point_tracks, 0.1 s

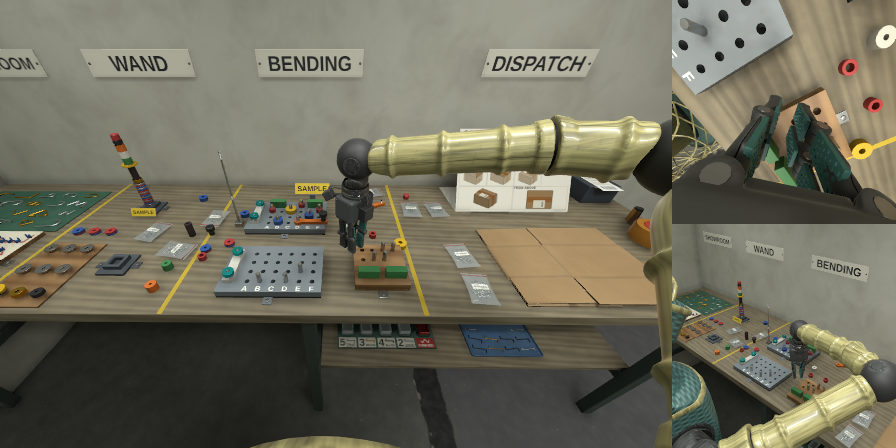R 42 46 680, -1 79 61, 72 -42 56, 18. Base. Head 7 37. Camera 1321, 0 -80 -60
0: (353.2, 202.3, 0.607)
1: (345.8, 243.4, 0.669)
2: (355.6, 236.8, 0.691)
base: (0.000, 0.000, 0.000)
head: (0.121, 0.644)

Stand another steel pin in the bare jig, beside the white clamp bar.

0: (367.5, 201.9, 0.616)
1: (359.2, 242.5, 0.678)
2: (368.4, 236.0, 0.700)
